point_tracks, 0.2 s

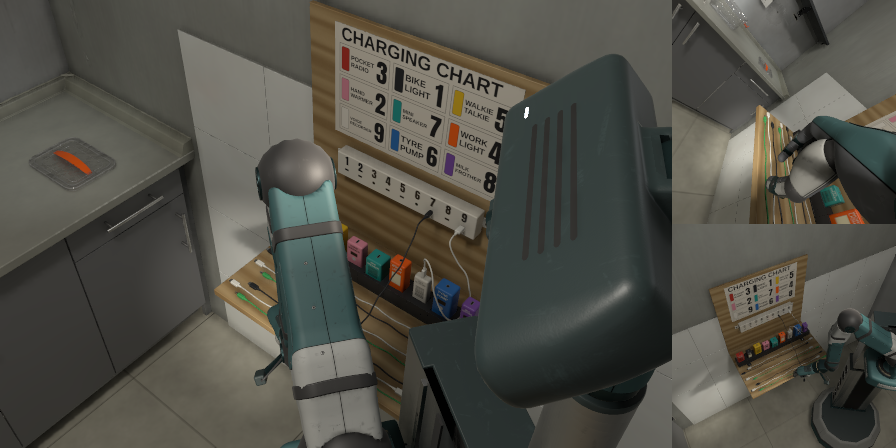R -94 224 1308, 8 51 86, -39 -78 49, 13, tips 15 27 124, 16 67 126, 6 43 74. Base. Camera 1989, 0 -74 -67
0: (277.9, 313.4, 1.205)
1: (290.1, 344.8, 1.300)
2: (284.0, 330.1, 1.317)
3: (0.015, 0.027, 0.124)
4: (0.016, 0.067, 0.126)
5: (0.006, 0.043, 0.074)
base: (0.000, 0.000, 0.000)

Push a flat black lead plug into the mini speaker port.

0: (277.8, 313.4, 1.206)
1: (290.2, 344.9, 1.300)
2: (284.0, 330.0, 1.317)
3: (0.014, 0.026, 0.124)
4: (0.016, 0.068, 0.126)
base: (-0.010, 0.000, 0.015)
